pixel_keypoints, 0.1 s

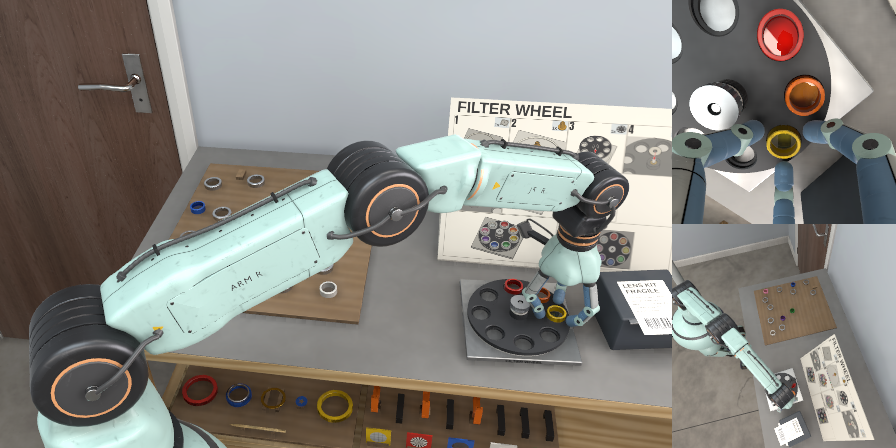R 368 140 1074, 2 78 63, 99 -11 11, 40, tips 0 -28 147, 24 14 147, -24 14 147. Base. Camera 829, -2 -78 -63

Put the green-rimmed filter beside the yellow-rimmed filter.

R734537495700623495737616496t500499500i500500500m499501500 B500500500
